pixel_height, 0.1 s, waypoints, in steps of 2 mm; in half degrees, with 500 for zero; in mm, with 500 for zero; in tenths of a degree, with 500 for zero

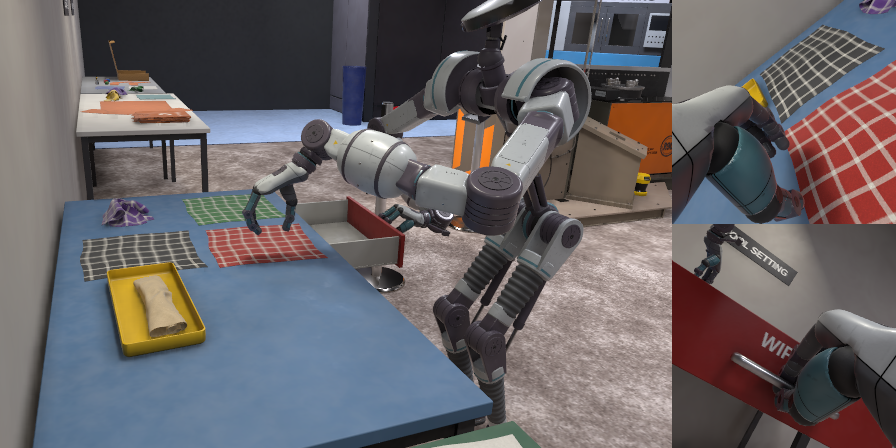R 191 689 1919, -79 53 -31, -50 -84 -20, 0, tips 20 51 151, 28 64 153, 7 61 152. L -145 488 1384, -2 100 -3, 94 3 33, 56, tips 21 -20 153, 30 -96 155, 6 -96 154. Base. Camera 1433, 1 33 94, 100 -4 0

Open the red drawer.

R384230373501500499500t505526488i500484493m500494497 L271224473500500500501t500500500i500500500m500501500 B500500500
